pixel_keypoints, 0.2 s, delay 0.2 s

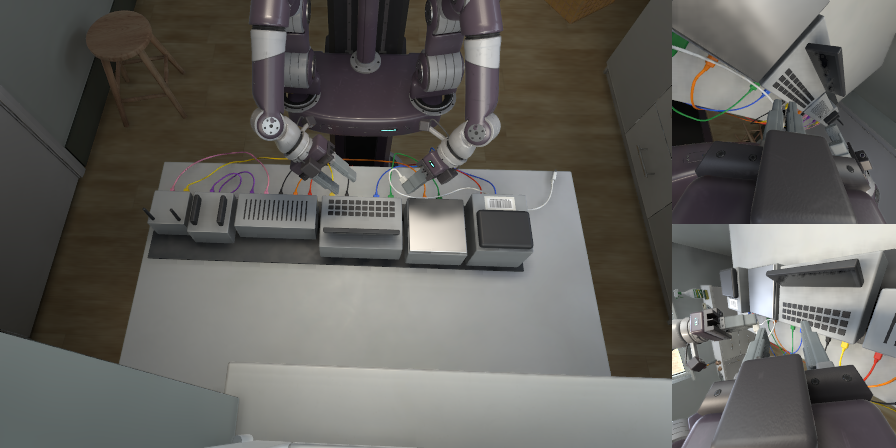R 16 -100 1066, 71 50 49, -70 47 54, 46. L 182 -93 1110, -56 48 67, -64 26 -72, 8. Base. Camera 1139, -2 -41 -91

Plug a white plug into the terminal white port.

R468391500516424500496446500 L594403494555445492560445487 B500500500
